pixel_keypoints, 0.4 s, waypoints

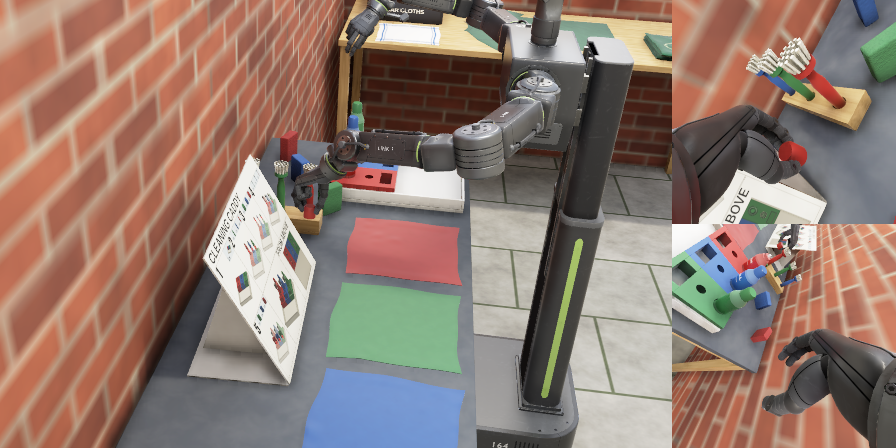R 56 -520 2352, -42 67 61, -46 42 -78, 50, tips 12 8 104, 20 70 106, 6 71 105, -8 34 55, -18 32 50. L -60 -37 1821, -12 92 38, 87 28 -40, 20, tips 13 -22 104, 20 -55 106, 5 -54 105, -8 -36 47, -18 -35 43. Base. Camera 996, 4 -87 -50

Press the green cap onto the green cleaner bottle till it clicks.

R536187500524232502512243499t500499500i500500500m500501501r500500500l500500500 L496346488494424490485420488t503471488i498514495m500513494r500500500l501501501 B500500500
